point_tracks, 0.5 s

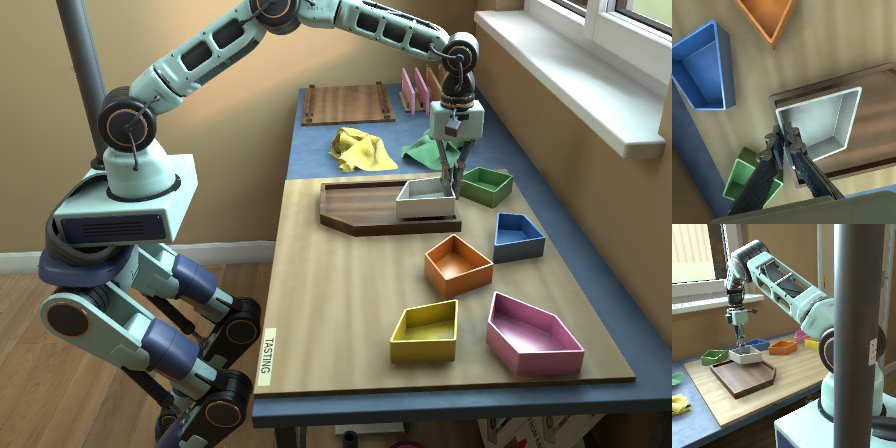R 240 -71 1237, 4 87 50, -100 4 1, 4. Base. Camera 642, -5 -87 -49
0: (454.1, 134.3, 1.177)
1: (456.1, 188.4, 1.237)
2: (444.8, 188.8, 1.237)
base: (0.000, 0.000, 0.000)

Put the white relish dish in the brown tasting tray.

0: (454.1, 140.2, 1.180)
1: (455.1, 193.9, 1.240)
2: (445.5, 194.3, 1.240)
